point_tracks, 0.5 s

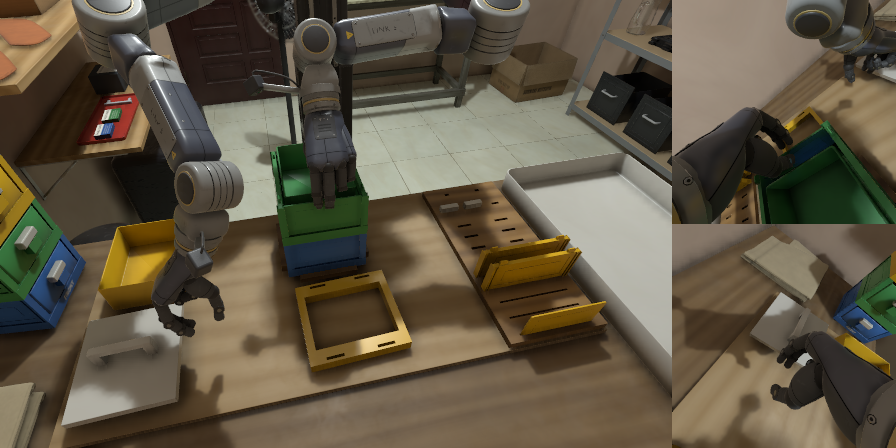R -215 155 594, 26 75 60, -94 35 -3, 34, tips 15 22 124, 24 71 126, 6 71 126, -10 40 66, -21 39 59. L -23 -47 632, 5 75 66, -15 -64 75, 13, tips 15 -33 125, 24 -60 125, 7 -61 126, -10 -41 65, -22 -40 58. Base. Camera 627, -2 -71 -70
0: (161.1, 268.3, 0.521)
1: (217.6, 313.0, 0.595)
2: (186.0, 325.0, 0.593)
3: (0.015, 0.022, 0.124)
4: (0.024, 0.071, 0.126)
5: (0.006, 0.071, 0.126)
6: (-0.010, 0.040, 0.066)
7: (-0.021, 0.039, 0.059)
10: (316.1, 131.3, 0.553)
11: (320.7, 189.9, 0.644)
12: (323.1, 201.2, 0.620)
13: (0.015, -0.033, 0.125)
14: (0.024, -0.060, 0.125)
15: (0.007, -0.061, 0.126)
16: (-0.010, -0.041, 0.065)
17: (-0.022, -0.040, 0.058)
base: (0.000, 0.000, 0.000)

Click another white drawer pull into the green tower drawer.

0: (161.2, 268.3, 0.522)
1: (217.8, 312.8, 0.595)
2: (185.9, 325.0, 0.593)
7: (-0.022, 0.039, 0.059)
10: (315.6, 111.1, 0.530)
11: (320.5, 174.8, 0.621)
12: (322.8, 186.1, 0.596)
13: (0.015, -0.032, 0.125)
14: (0.024, -0.061, 0.126)
15: (0.006, -0.061, 0.126)
16: (-0.010, -0.040, 0.066)
17: (-0.021, -0.040, 0.059)
